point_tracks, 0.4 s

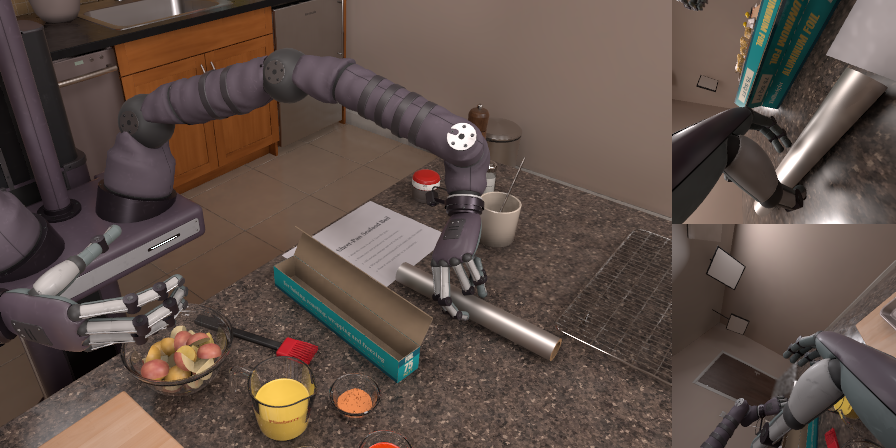R -224 40 677, 71 -49 51, 70 44 -56, 114, tips 15 -24 137, 21 109 141, 4 109 141, -13 110 136, -28 111 118. L 229 132 1008, 39 90 21, 66 -43 61, 57, tips 16 -5 140, 24 -77 141, 6 -77 140, -9 -32 70, -22 -32 63. Camera 700, 0 -83 -55
0: (39.0, 317.0, 0.616)
1: (111.1, 231.6, 0.715)
2: (172.1, 286.7, 0.640)
3: (0.015, -0.024, 0.137)
4: (0.021, 0.109, 0.141)
5: (0.004, 0.109, 0.141)
6: (-0.013, 0.110, 0.136)
7: (-0.028, 0.111, 0.118)
10: (444.8, 237.9, 0.982)
11: (480.8, 289.2, 1.031)
12: (457.1, 312.4, 0.984)
13: (0.016, -0.005, 0.140)
14: (0.024, -0.077, 0.141)
15: (0.006, -0.077, 0.140)
16: (-0.009, -0.032, 0.070)
17: (-0.022, -0.032, 0.063)

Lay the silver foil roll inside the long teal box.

0: (38.7, 316.9, 0.616)
1: (110.8, 231.6, 0.715)
2: (171.8, 286.5, 0.640)
10: (445.6, 243.5, 0.987)
11: (479.7, 296.1, 1.032)
12: (460.3, 315.4, 0.993)
13: (0.015, -0.011, 0.140)
14: (0.024, -0.067, 0.141)
15: (0.006, -0.069, 0.140)
